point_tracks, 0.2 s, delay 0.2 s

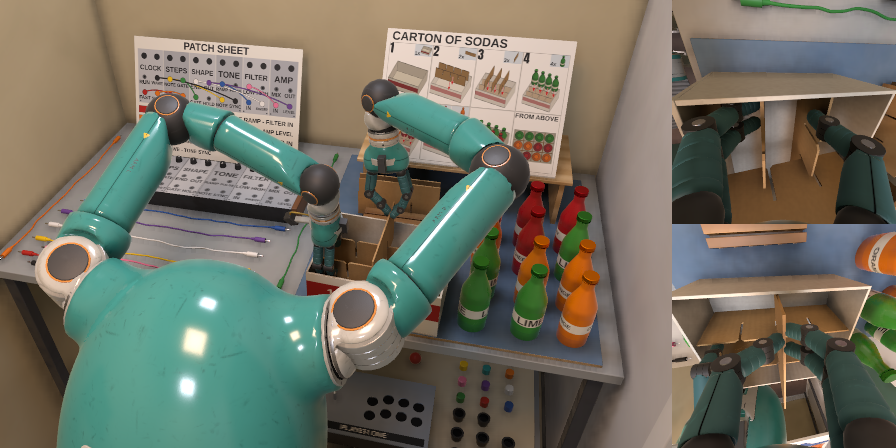R 113 -31 1268, 13 88 47, 96 2 -29, 0, tips 0 -7 144, 12 7 146, -12 7 146. L -7 64 1275, 9 57 82, 26 -81 53, 49, tips 0 34 145, 12 -32 147, -12 -33 146. Base. Camera 955, -2 -78 -63
0: (384.7, 154.0, 1.212)
1: (385.1, 208.1, 1.271)
2: (394.7, 208.2, 1.265)
3: (0.000, -0.007, 0.144)
4: (0.012, 0.007, 0.146)
5: (-0.012, 0.007, 0.146)
10: (325.3, 220.7, 1.177)
11: (335.9, 240.1, 1.293)
12: (327.1, 268.0, 1.256)
13: (0.000, 0.034, 0.145)
14: (0.012, -0.032, 0.147)
15: (-0.012, -0.033, 0.146)
base: (0.000, 0.000, 0.000)

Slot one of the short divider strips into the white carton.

0: (384.4, 162.2, 1.224)
1: (384.7, 215.3, 1.283)
2: (394.3, 215.5, 1.277)
3: (0.000, 0.011, 0.134)
4: (0.012, -0.008, 0.139)
5: (-0.012, -0.007, 0.139)
10: (325.5, 220.7, 1.177)
11: (336.1, 240.1, 1.293)
12: (327.2, 268.1, 1.256)
14: (0.012, -0.033, 0.146)
